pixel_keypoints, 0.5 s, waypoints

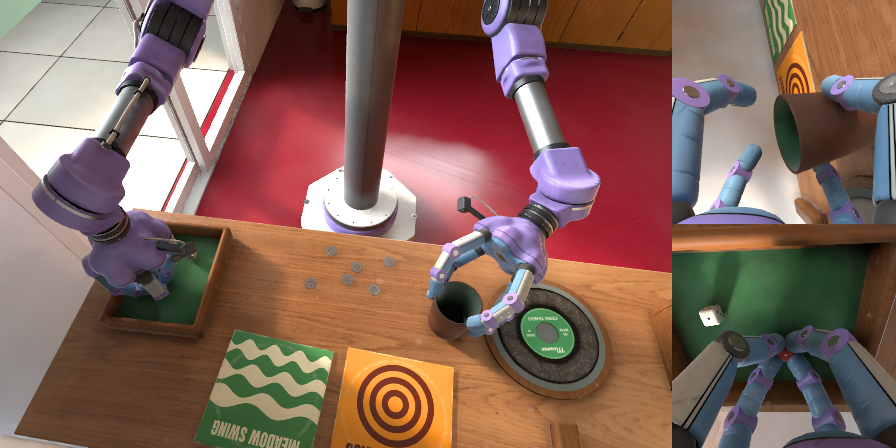R -338 107 752, 0 56 83, -80 50 -33, 10, tips 0 -12 179, 15 0 179, 0 18 180, -15 0 179. L 198 135 656, -70 71 -6, -30 -21 93, 95, tips 0 63 179, 51 0 179, 0 -51 179, -56 -4 179. Camera 711, 0 -56 -83

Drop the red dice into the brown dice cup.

R298529459331575462321585465t500510494i487500492m500484491r514500492 L668543501601602498640643505t500497499i499500499m500501499r506506499
